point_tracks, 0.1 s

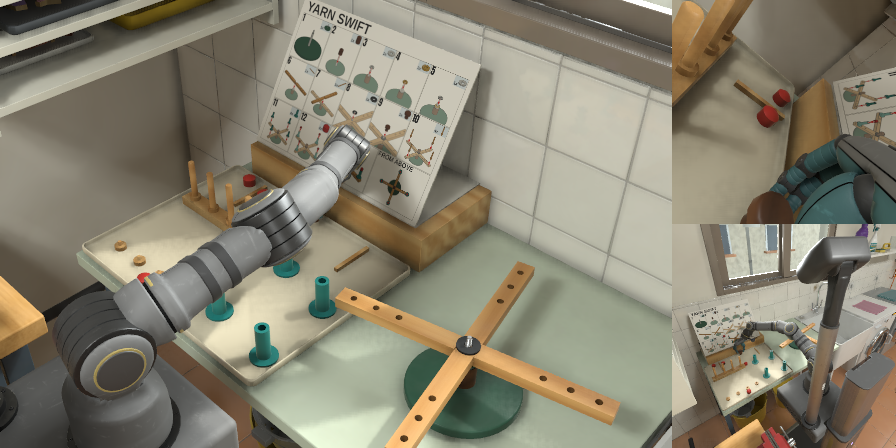R -41 -31 1585, 0 79 61, -45 -55 71, 27, tips 13 18 105, 18 58 106, 3 56 105. Base. Camera 991, 0 -79 -61
0: (312.2, 152.7, 1.512)
1: (318.6, 213.2, 1.569)
2: (307.9, 199.8, 1.602)
3: (0.013, 0.018, 0.105)
4: (0.018, 0.058, 0.106)
5: (0.003, 0.056, 0.105)
base: (0.000, 0.000, 0.000)

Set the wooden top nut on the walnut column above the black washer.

0: (327.8, 155.9, 1.457)
1: (332.1, 216.4, 1.519)
2: (324.3, 206.7, 1.542)
3: (0.014, 0.030, 0.102)
4: (0.017, 0.049, 0.104)
5: (0.003, 0.053, 0.104)
